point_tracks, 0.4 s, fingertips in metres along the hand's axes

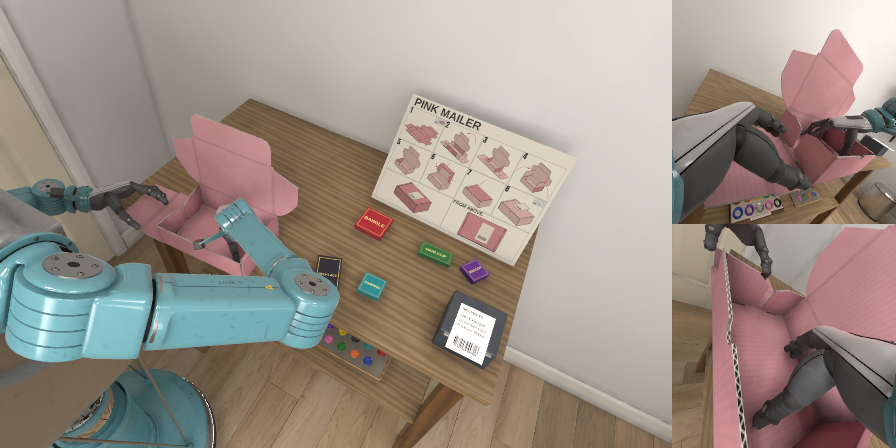R -263 35 1024, -8 61 79, -34 -76 56, 96, tips 15 -11 123, 21 106 124, 4 105 125. L -466 -29 1012, 81 59 -2, -52 69 -50, 77, tips 16 -4 126, 21 -94 127, 4 -98 125. Base. Camera 841, 8 -64 -76
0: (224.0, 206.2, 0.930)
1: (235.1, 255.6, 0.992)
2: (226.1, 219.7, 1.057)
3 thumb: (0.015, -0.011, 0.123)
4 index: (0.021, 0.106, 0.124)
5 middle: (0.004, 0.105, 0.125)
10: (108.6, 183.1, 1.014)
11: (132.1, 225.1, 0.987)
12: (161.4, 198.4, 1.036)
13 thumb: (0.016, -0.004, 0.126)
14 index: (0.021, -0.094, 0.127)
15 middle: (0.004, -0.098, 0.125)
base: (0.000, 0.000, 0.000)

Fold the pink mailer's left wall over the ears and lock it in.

0: (225.7, 212.6, 0.944)
1: (235.8, 260.2, 1.005)
2: (227.8, 228.2, 1.067)
3 thumb: (0.017, -0.001, 0.125)
5 middle: (0.004, 0.103, 0.127)
10: (74.8, 209.9, 0.998)
11: (98.8, 248.5, 0.958)
12: (129.1, 220.6, 1.012)
13 thumb: (0.015, -0.002, 0.125)
14 index: (0.021, -0.093, 0.126)
15 middle: (0.004, -0.091, 0.126)
